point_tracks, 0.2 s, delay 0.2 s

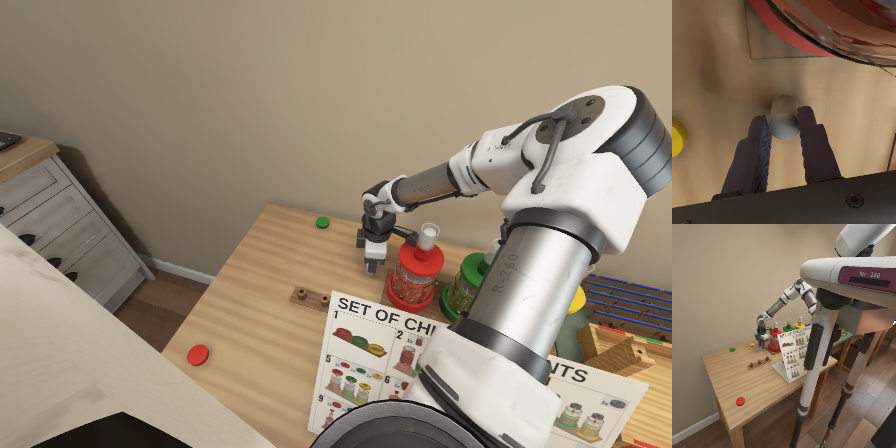R 95 103 765, 0 68 73, -12 73 -68, 22. Base. Camera 669, 0 -69 -73
0: (375.7, 232.1, 0.677)
1: (371.5, 255.8, 0.779)
2: (370.9, 269.1, 0.750)
base: (0.000, 0.000, 0.000)

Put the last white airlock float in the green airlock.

0: (377.3, 224.4, 0.658)
1: (372.8, 250.6, 0.758)
2: (372.2, 262.3, 0.733)
